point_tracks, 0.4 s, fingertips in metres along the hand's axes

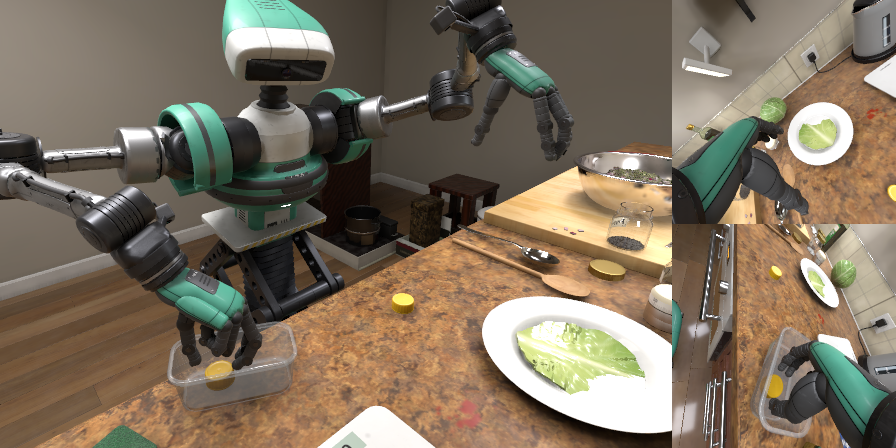R -159 178 546, -8 94 32, 99 4 11, 41, tips 15 18 125, 24 75 125, 6 74 125, -10 42 57, -22 41 51. L 266 -119 611, 1 91 41, -67 -30 68, 96, tips 15 12 123, 21 -106 124, 4 -106 125, -13 -107 122, -28 -104 102. Camera 1338, -1 -91 -41
0: (215.4, 274.4, 0.508)
1: (193.3, 354.9, 0.543)
2: (240.0, 355.3, 0.550)
3 thumb: (0.015, 0.018, 0.125)
4 index: (0.024, 0.075, 0.125)
5 middle: (0.006, 0.074, 0.125)
6 ring: (-0.010, 0.042, 0.057)
7 little: (-0.022, 0.041, 0.051)
10: (526.7, 57.9, 0.562)
11: (477.1, 138.0, 0.651)
12: (551.8, 150.8, 0.572)
13 thumb: (0.015, 0.012, 0.123)
14 index: (0.021, -0.106, 0.124)
15 middle: (0.004, -0.106, 0.125)
16 ring: (-0.013, -0.107, 0.122)
17 little: (-0.028, -0.104, 0.102)

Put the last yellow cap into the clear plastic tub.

0: (245.5, 229.3, 0.509)
1: (221.7, 313.1, 0.543)
2: (268.9, 312.9, 0.551)
5 middle: (0.007, 0.075, 0.125)
6 ring: (-0.010, 0.040, 0.064)
7 little: (-0.021, 0.039, 0.059)
10: (526.6, 57.8, 0.563)
11: (477.1, 137.8, 0.651)
12: (551.7, 150.6, 0.572)
